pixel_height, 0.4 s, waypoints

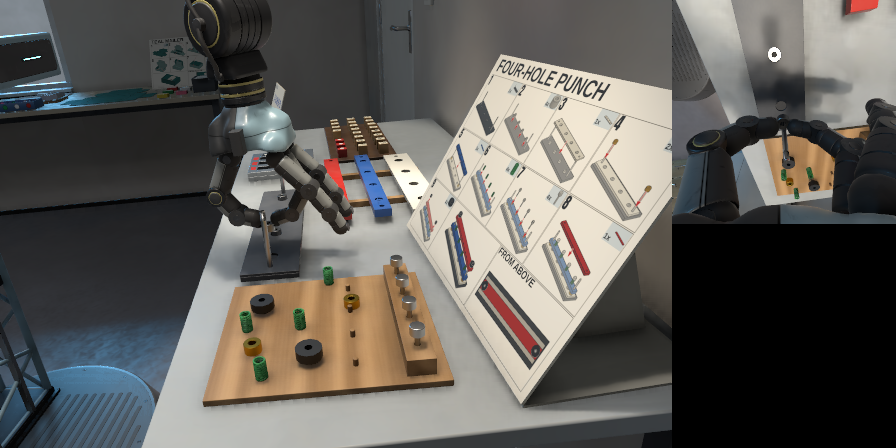R -122 292 684, 5 100 -1, 99 -5 -13, 10, tips 0 -19 158, 30 110 168, 0 15 160, -30 110 168. Base. Camera 360, -3 40 91, 100 8 0

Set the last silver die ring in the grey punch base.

R269228059501500500490t500502499i500500500m500497499r500499500 B500500500
